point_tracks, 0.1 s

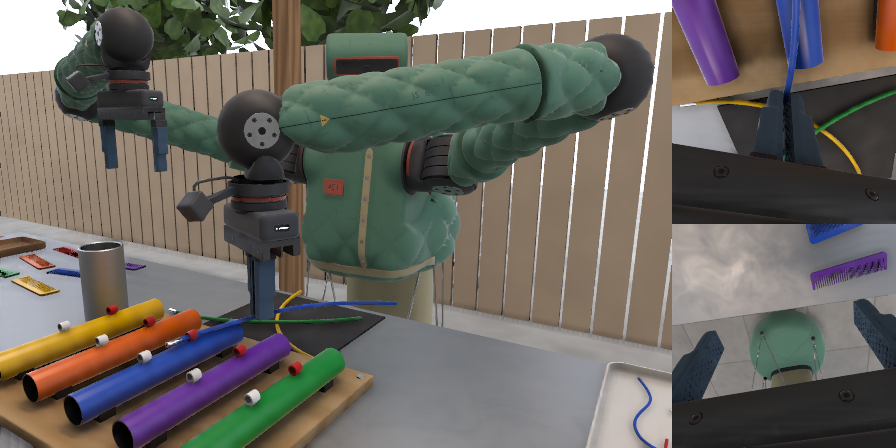R -346 -105 882, 0 98 20, -88 -10 46, 110. L -89 99 612, 0 98 20, -55 -17 82, 4. Camera 1127, 0 -98 -20
0: (128.4, 90.2, 0.858)
1: (161.5, 163.6, 0.852)
2: (108.8, 160.6, 0.912)
10: (258.2, 207.0, 0.588)
11: (256.7, 303.0, 0.622)
12: (265.3, 309.1, 0.602)

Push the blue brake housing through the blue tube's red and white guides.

0: (128.6, 90.2, 0.858)
1: (161.7, 163.6, 0.852)
2: (108.9, 160.6, 0.912)
10: (253.3, 207.1, 0.583)
11: (253.9, 304.1, 0.616)
12: (261.1, 309.2, 0.600)
